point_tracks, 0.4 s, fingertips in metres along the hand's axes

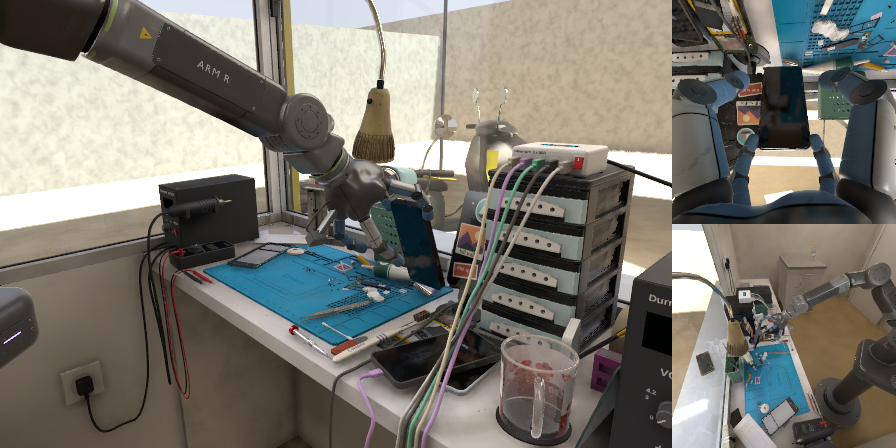R 91 10 760, 59 56 58, -3 -71 71, 105, tips 0 -60 147, 61 0 146, 0 61 147, -61 0 146. Camera 361, -3 -96 -26
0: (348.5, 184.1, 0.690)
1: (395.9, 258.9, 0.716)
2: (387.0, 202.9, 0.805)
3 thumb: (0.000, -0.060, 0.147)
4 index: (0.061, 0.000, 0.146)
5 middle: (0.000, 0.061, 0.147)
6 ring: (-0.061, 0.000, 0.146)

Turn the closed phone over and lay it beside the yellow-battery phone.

0: (334.0, 204.5, 0.682)
1: (382.2, 275.4, 0.713)
2: (375.5, 223.4, 0.791)
4 index: (0.061, 0.000, 0.147)
5 middle: (-0.010, 0.048, 0.146)
6 ring: (-0.049, 0.009, 0.146)
